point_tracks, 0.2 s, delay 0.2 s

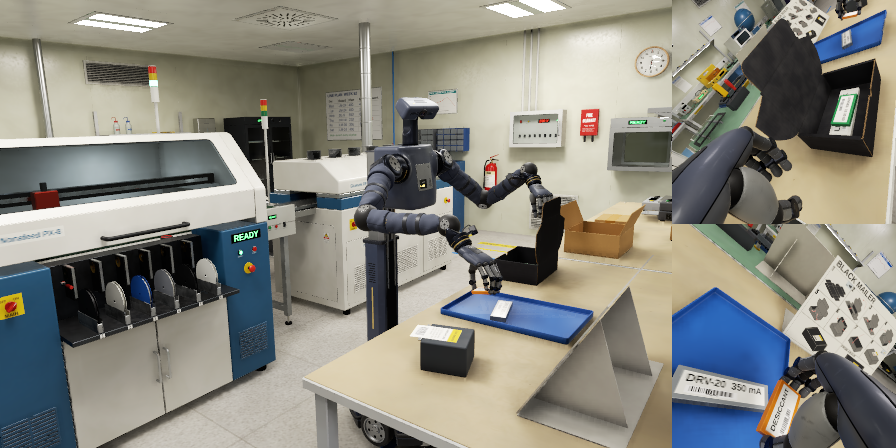R 452 195 1486, 10 99 5, 63 -2 -78, 60, tips 16 8 124, 21 83 125, 4 84 125, -13 83 122, -27 80 109. L 867 -39 2100, 5 100 5, -9 -5 99, 30, tips 15 -24 124, 21 -69 125, 4 -70 125, -12 -69 122, -28 -72 109. Base. Camera 1428, -3 -98 -19
0: (480.9, 248.1, 1.480)
1: (473.1, 286.3, 1.517)
2: (496.1, 288.4, 1.455)
3: (0.016, 0.008, 0.124)
4: (0.021, 0.083, 0.125)
5: (0.004, 0.084, 0.125)
6: (-0.013, 0.083, 0.122)
7: (-0.027, 0.080, 0.109)
10: (536.8, 185.8, 2.094)
11: (534.6, 213.7, 2.125)
12: (540.5, 214.0, 2.075)
13: (0.015, -0.024, 0.124)
14: (0.021, -0.069, 0.125)
15: (0.004, -0.070, 0.125)
16: (-0.012, -0.069, 0.122)
17: (-0.028, -0.072, 0.109)
base: (0.000, 0.000, 0.000)

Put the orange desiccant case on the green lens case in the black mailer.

0: (487.0, 239.2, 1.545)
1: (479.8, 276.0, 1.578)
2: (498.3, 277.8, 1.528)
3: (0.016, 0.027, 0.123)
4: (0.021, 0.072, 0.124)
5: (0.004, 0.078, 0.124)
6: (-0.013, 0.081, 0.122)
10: (536.8, 185.8, 2.094)
11: (534.5, 213.7, 2.126)
12: (540.4, 214.0, 2.076)
16: (-0.012, -0.070, 0.121)
